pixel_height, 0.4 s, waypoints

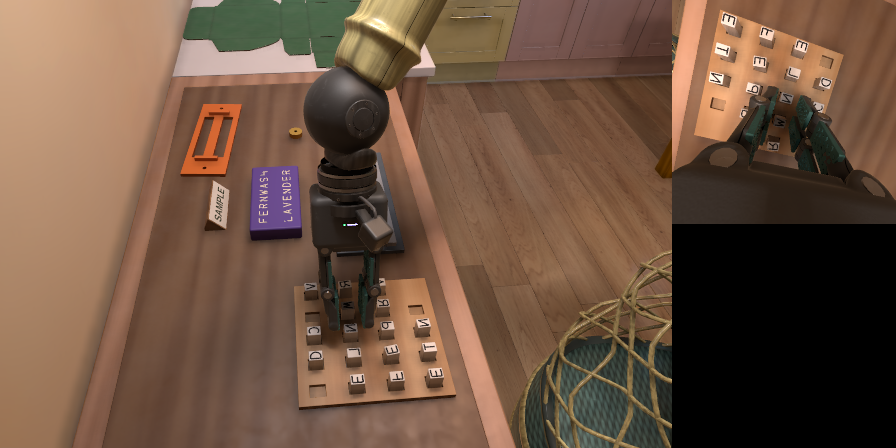R 20 504 377, 3 94 -35, -100 0 -9, 27. Camera 555, 1 70 71, 100 -1 0

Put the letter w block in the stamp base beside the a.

R348303053501499499483
